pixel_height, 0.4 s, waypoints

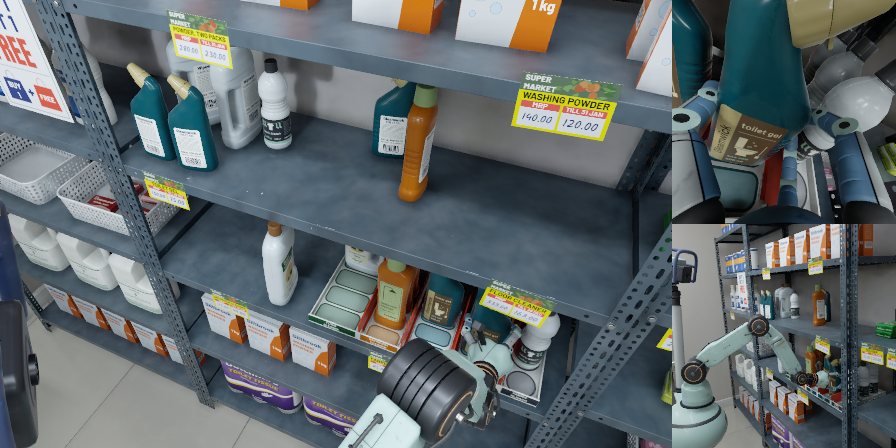R 382 956 641, 50 26 83, 86 -1 -52, 73, tips 0 -78 145, 18 20 148, -18 22 148. Base. Camera 1071, 0 69 72, 100 0 0

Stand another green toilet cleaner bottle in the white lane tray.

R500331113501500500485t500533505i491476492m510475492 B500500500
